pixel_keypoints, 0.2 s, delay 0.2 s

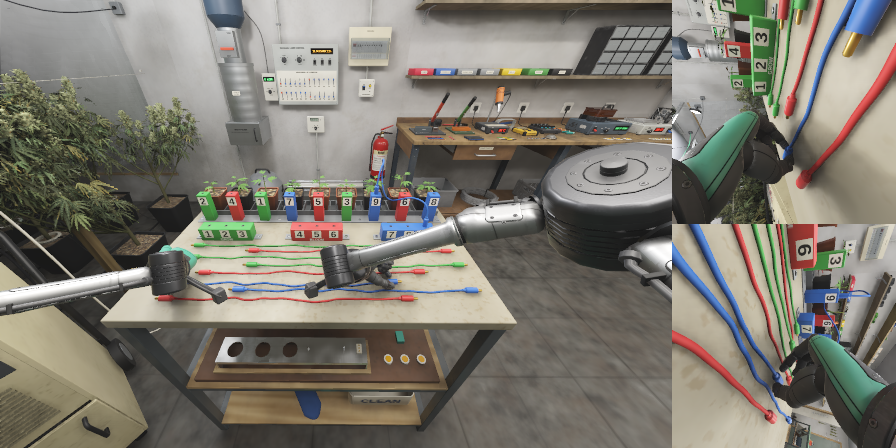R 131 137 559, 71 59 39, 3 -58 81, 9, tips 15 30 124, 15 64 126, 6 44 74, -10 40 66, -21 39 60. L -414 141 558, -71 57 42, -1 58 -81, 3, tips 15 -34 123, 16 -60 124, 7 -44 72, -10 -40 64, -21 -39 58. Base. Head 0 28. Camera 451, 0 -81 -58

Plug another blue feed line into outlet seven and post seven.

R519544506551586512550576500t500501500i499500500m500500499r500500500l500500500 L355546501330590495338577506t500504502i500497501m500500496r500500496l501499496 B500500500
